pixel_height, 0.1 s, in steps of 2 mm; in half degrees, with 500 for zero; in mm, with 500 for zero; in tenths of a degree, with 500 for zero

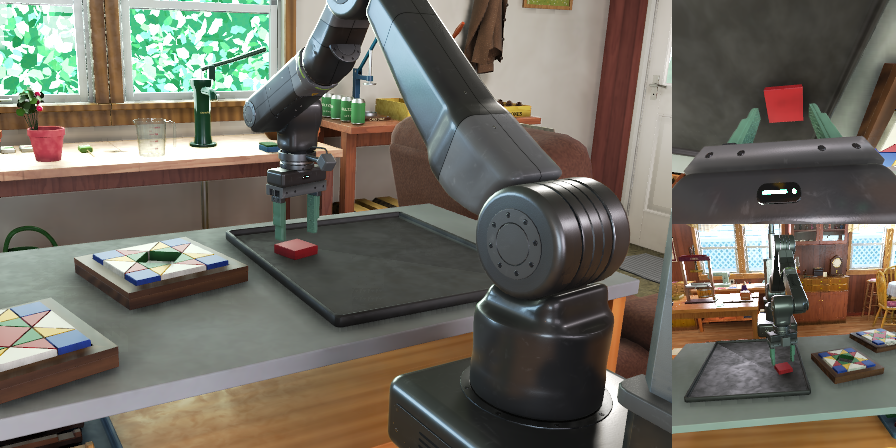R -67 364 1274, 0 100 0, -70 0 -71, 71. Base. Camera 1278, 1 26 96, 100 -2 0

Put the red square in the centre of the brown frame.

R295232454 B500500500
